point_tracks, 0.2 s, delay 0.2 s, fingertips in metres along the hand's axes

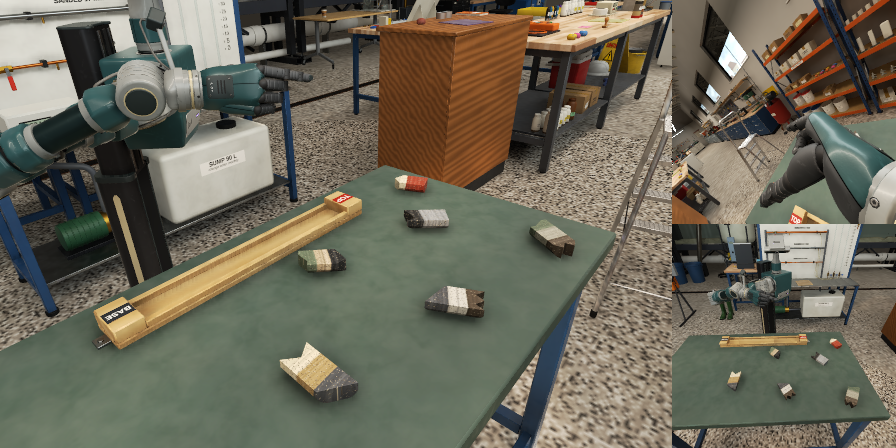R -97 -245 772, 58 -21 79, 82 11 -57, 72, tips 15 -12 123, 16 105 124, 6 44 74, -10 40 66, -21 39 60. Base. Camera 504, -3 -87 -49
0: (224.5, 76.5, 0.677)
1: (259.1, 81.5, 0.798)
2: (299.2, 77.8, 0.746)
3 thumb: (0.015, -0.012, 0.123)
4 index: (0.016, 0.105, 0.124)
5 middle: (0.006, 0.044, 0.074)
6 ring: (-0.010, 0.040, 0.066)
7 little: (-0.021, 0.039, 0.060)
base: (0.000, 0.000, 0.000)

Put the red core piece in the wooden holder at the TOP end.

0: (268.8, 72.6, 0.686)
1: (287.9, 53.5, 0.793)
2: (333.4, 57.0, 0.754)
4 index: (0.016, 0.106, 0.124)
7 little: (-0.022, 0.039, 0.061)
